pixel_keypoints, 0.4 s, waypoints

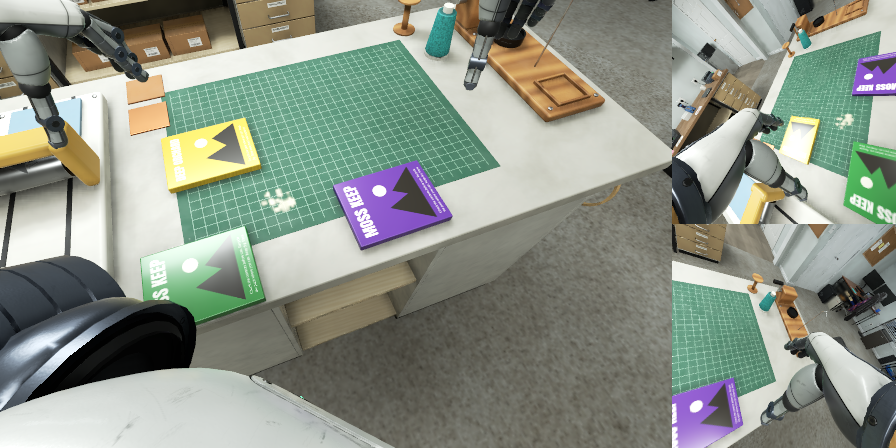R 181 -213 408, 0 50 86, 42 -79 46, 96, tips 15 -12 123, 21 106 124, 4 106 125, -13 107 122, -28 104 102. L -262 -136 367, 0 50 86, -42 79 -46, 96, tips 15 12 123, 21 -106 124, 4 -106 125, -13 -107 122, -28 -104 102. Camera 502, 0 -50 -86

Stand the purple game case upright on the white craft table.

R700094474 L161125470
